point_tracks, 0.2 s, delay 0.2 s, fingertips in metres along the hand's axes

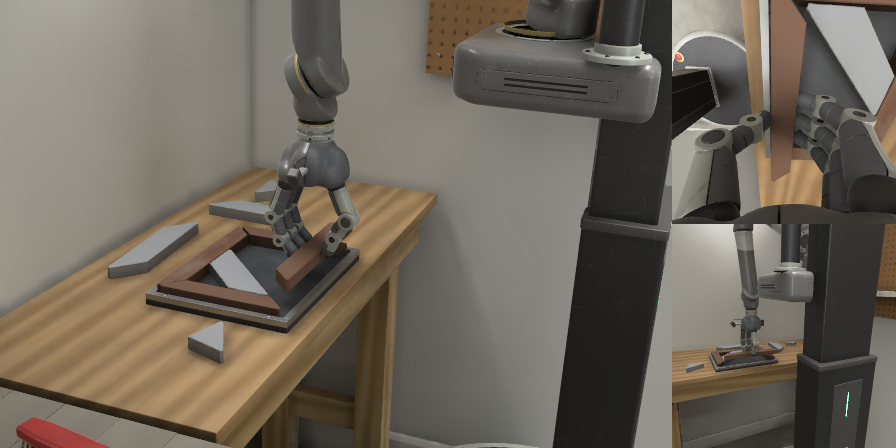R -38 28 1516, -3 93 36, -93 -16 34, 29, tips 0 -28 175, 30 25 178, 0 25 178, -30 25 178. Camera 639, 3 -94 -35
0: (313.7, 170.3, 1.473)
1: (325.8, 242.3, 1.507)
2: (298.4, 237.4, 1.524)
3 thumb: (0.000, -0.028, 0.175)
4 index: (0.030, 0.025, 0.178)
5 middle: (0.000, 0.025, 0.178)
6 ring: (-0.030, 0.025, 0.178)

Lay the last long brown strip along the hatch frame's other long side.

0: (310.5, 180.6, 1.454)
1: (318.4, 252.7, 1.491)
2: (299.0, 249.1, 1.502)
3 thumb: (0.000, -0.011, 0.169)
4 index: (0.030, 0.016, 0.175)
5 middle: (0.000, 0.016, 0.175)
6 ring: (-0.030, 0.016, 0.175)
